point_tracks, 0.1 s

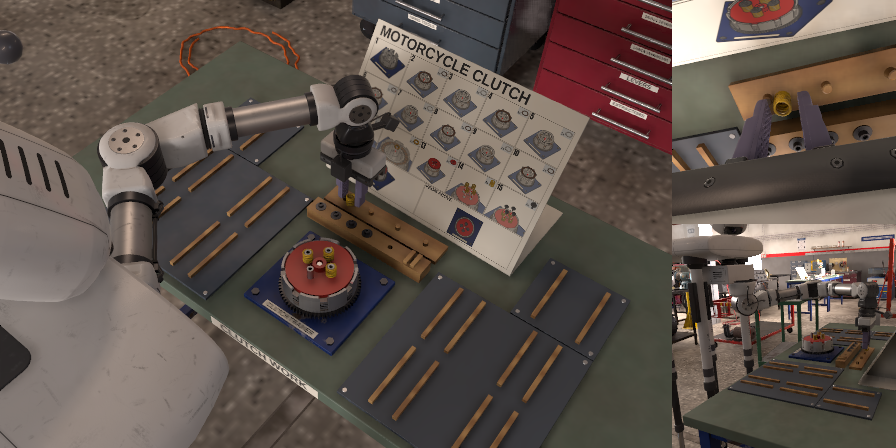R 29 -54 1361, -1 65 76, 79 47 -40, 28. Base. Camera 1026, 0 -65 -76
0: (352.3, 146.3, 1.270)
1: (340.5, 188.0, 1.370)
2: (361.0, 199.7, 1.351)
base: (0.000, 0.000, 0.000)

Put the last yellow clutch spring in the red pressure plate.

0: (352.3, 146.3, 1.270)
1: (346.4, 191.3, 1.365)
2: (355.0, 196.2, 1.357)
